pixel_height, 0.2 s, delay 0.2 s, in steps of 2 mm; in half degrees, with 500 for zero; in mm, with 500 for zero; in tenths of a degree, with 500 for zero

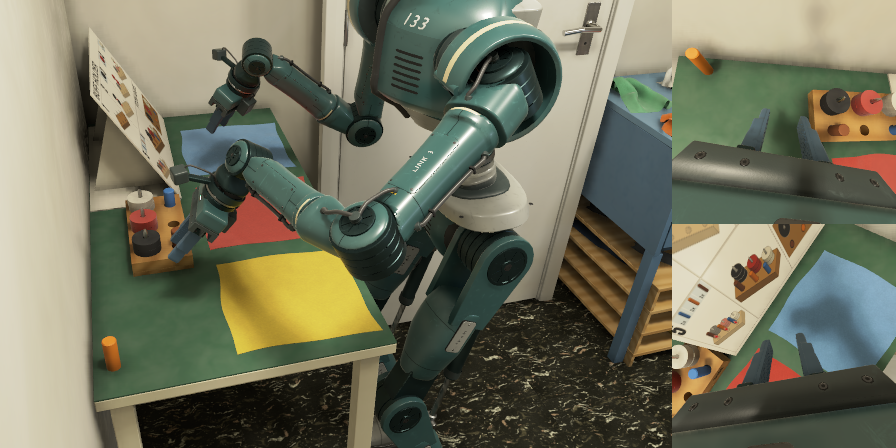R -241 670 1398, -47 85 24, 46 0 89, 34. L -248 694 956, -61 79 -5, -11 -2 99, 40. Base. Camera 1583, 2 55 83, 100 -4 0

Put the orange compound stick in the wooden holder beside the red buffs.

R217123456 L157271442500496499503 B500500500
